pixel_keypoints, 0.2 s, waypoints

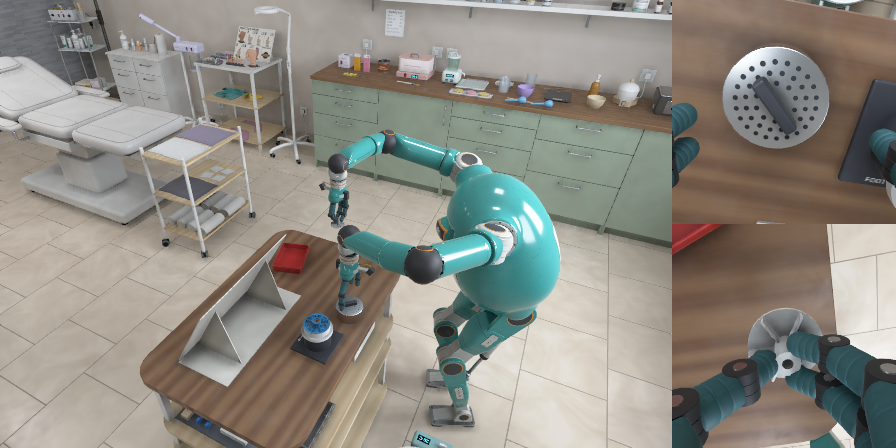R 7 -22 1681, 0 82 58, 57 -48 67, 4, tips 0 -12 145, 12 10 146, -12 8 146. L 41 229 1452, 0 81 58, -35 54 -76, 107, tips 0 63 146, 12 -61 147, -12 -62 147. Base. Camera 1929, -1 -82 -58

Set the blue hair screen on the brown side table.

R501451501500491503501490498t500512495i500490496m500491496 L505557471497622469511579476t500500500i500500500m500500500 B500500500
